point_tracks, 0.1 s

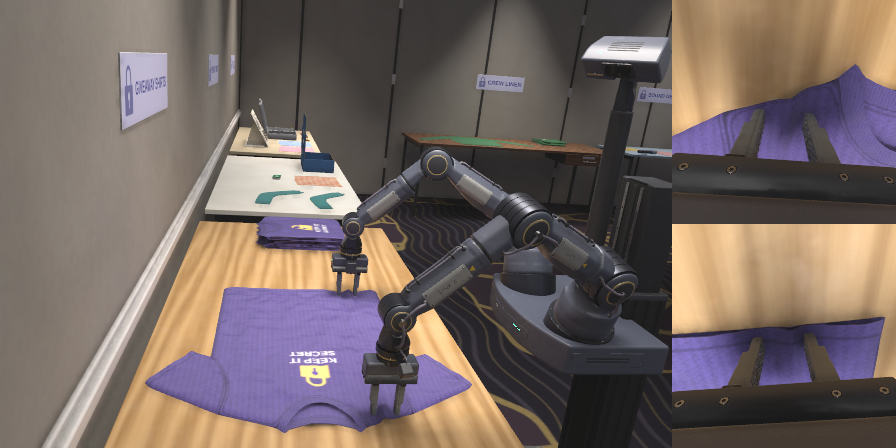R 35 216 1781, -8 96 28, 99 4 14, 41. L 106 395 1189, -8 96 28, -99 -5 -13, 40. Base. Camera 718, 8 -96 -28
0: (349.2, 255.0, 1.747)
1: (336.5, 289.9, 1.776)
2: (355.3, 290.4, 1.785)
10: (390.3, 357.5, 1.156)
11: (370.4, 407.1, 1.185)
12: (397.9, 407.2, 1.193)
base: (0.000, 0.000, 0.000)

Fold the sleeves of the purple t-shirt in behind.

0: (349.3, 255.8, 1.748)
1: (337.5, 290.7, 1.778)
2: (354.8, 291.1, 1.786)
10: (389.8, 358.9, 1.155)
11: (371.4, 408.6, 1.186)
12: (397.1, 408.4, 1.193)
